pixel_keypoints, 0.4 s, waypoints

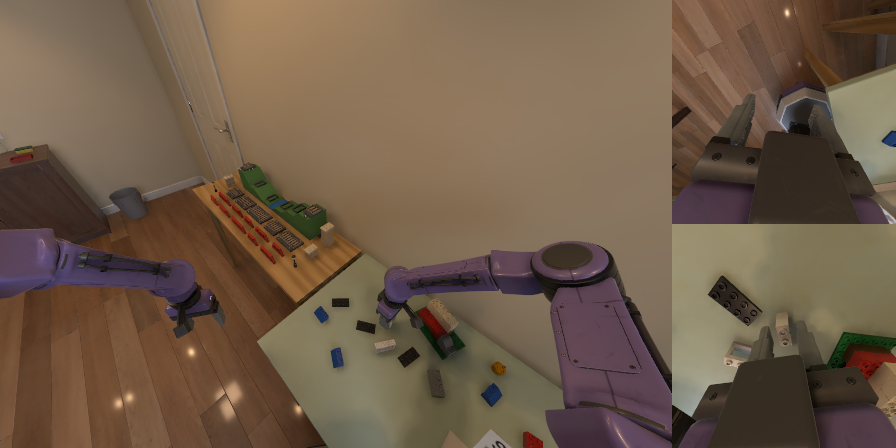R 172 317 746, 0 76 65, 73 -45 52, 33. L -369 279 637, 0 76 65, 98 -13 15, 73. Base. Camera 768, 0 -76 -65

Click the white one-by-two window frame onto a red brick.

R556613501545648501555632501 L352611500 B500500500
